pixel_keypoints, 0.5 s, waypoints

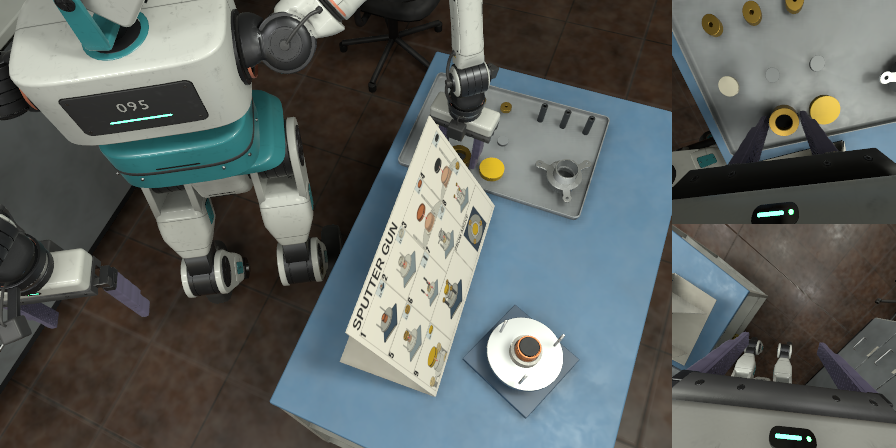R -349 129 844, 12 43 89, -99 13 6, 128. L 269 -149 1272, 12 44 89, 86 40 -31, 60. Base. Camera 1127, -12 -43 -89

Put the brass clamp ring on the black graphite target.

R216588500 L625349499634404502608389497 B500500500
